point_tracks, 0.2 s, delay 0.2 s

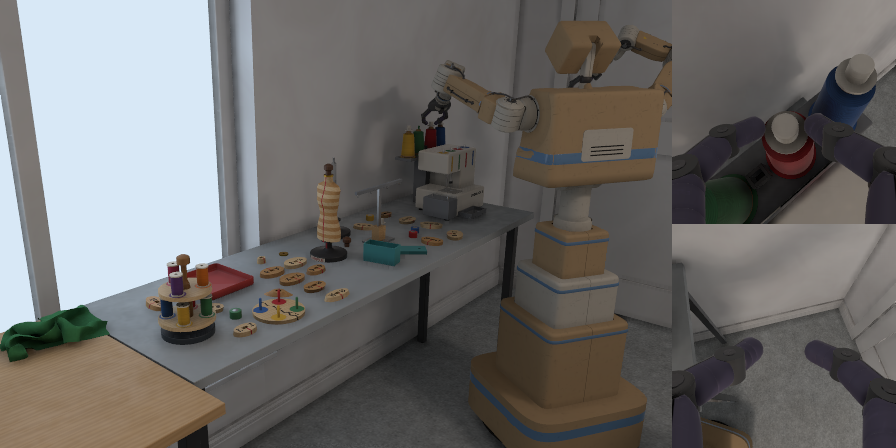R 986 -558 2603, -38 50 78, 84 -15 52, 28, tips 0 -23 146, 0 22 147. L 403 -430 2648, -16 47 87, 98 -2 20, 26, tips 0 22 146, 0 -21 146. Base. Camera 721, 0 -95 -30
0: (592.7, 68.7, 2.510)
1: (568.7, 89.0, 2.590)
2: (576.2, 88.5, 2.615)
3: (0.000, -0.023, 0.146)
4: (0.000, 0.022, 0.147)
10: (439.1, 103.2, 2.544)
11: (435.6, 121.4, 2.652)
12: (425.2, 121.3, 2.643)
13: (0.000, 0.022, 0.146)
14: (0.000, -0.021, 0.146)
base: (0.000, 0.000, 0.000)

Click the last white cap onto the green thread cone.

0: (592.7, 68.7, 2.510)
1: (568.6, 89.0, 2.590)
2: (576.2, 88.5, 2.615)
3: (0.000, -0.023, 0.147)
10: (439.6, 94.5, 2.530)
11: (435.9, 113.3, 2.638)
12: (425.2, 113.2, 2.628)
13: (0.000, 0.023, 0.146)
14: (0.000, -0.022, 0.147)
